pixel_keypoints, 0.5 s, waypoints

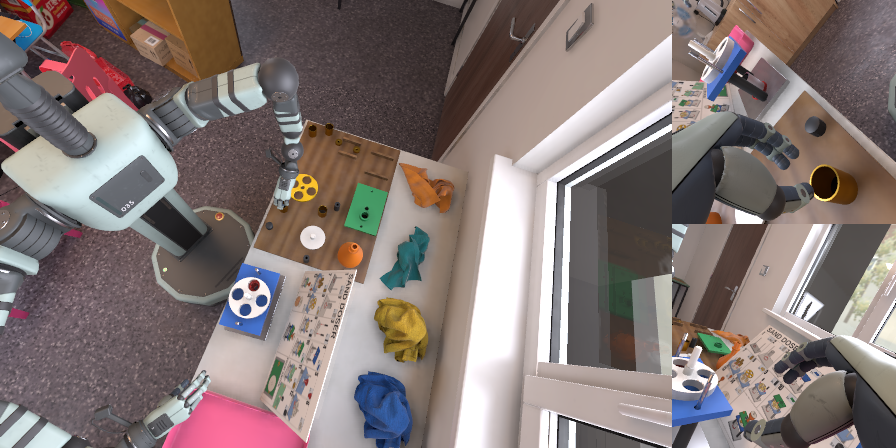R -333 368 711, 20 -29 93, 86 -40 -31, 50, tips 13 8 105, 20 71 105, 5 71 105, -8 34 55. L -192 -86 1079, -10 36 93, 26 -89 37, 24, tips 12 -21 104, 20 -57 106, 5 -57 105, -8 -34 55. Base. Camera 1829, 10 -35 -93

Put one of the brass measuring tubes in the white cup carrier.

R320803500347738502370726499t500500500i500500500m500500500r500500500 L443440510449455511444473508t500500501m500499500r500500500 B500500500
